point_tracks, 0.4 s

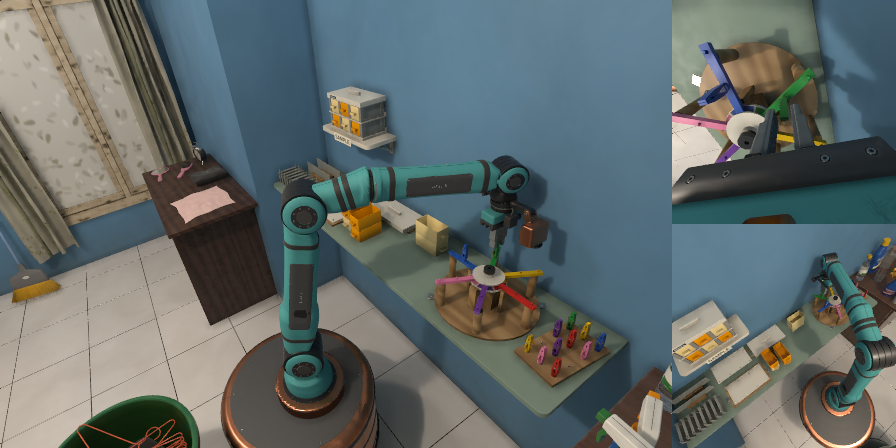R 482 54 1111, 11 83 54, 89 -33 32, 19. Base. Camera 1718, -11 -83 -55
0: (501.4, 206.8, 1.046)
1: (491.1, 243.4, 1.105)
2: (500.9, 238.9, 1.117)
base: (0.000, 0.000, 0.000)

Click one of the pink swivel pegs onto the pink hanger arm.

0: (507.6, 187.1, 0.955)
1: (496.0, 228.1, 1.014)
2: (506.7, 223.5, 1.027)
